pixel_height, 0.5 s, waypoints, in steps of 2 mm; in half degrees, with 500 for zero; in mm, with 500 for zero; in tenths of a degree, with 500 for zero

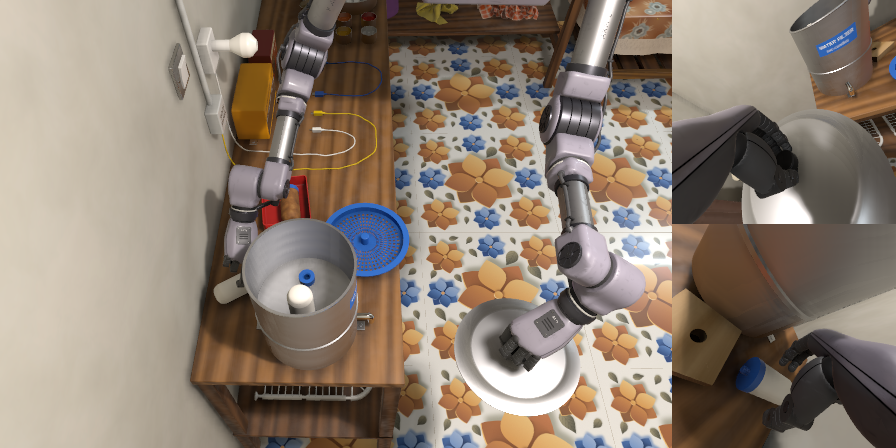R -273 1104 662, -38 92 -6, 24 4 -97, 64, tips 15 7 125, 24 86 126, 5 86 125, -11 40 66, -27 38 60. L 306 947 390, 0 100 0, 93 0 37, 25, tips 15 -26 124, 22 -65 125, 5 -67 125, -12 -59 122, -31 -60 109. Base. Camera 1923, -3 81 58, 100 4 0

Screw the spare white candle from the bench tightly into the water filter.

R231278407504469506501t500500500i500500500m500500500r500500500l500500500 L519343488500500500485t502472490i499512496m500514494r500500500l500500500 B500500500
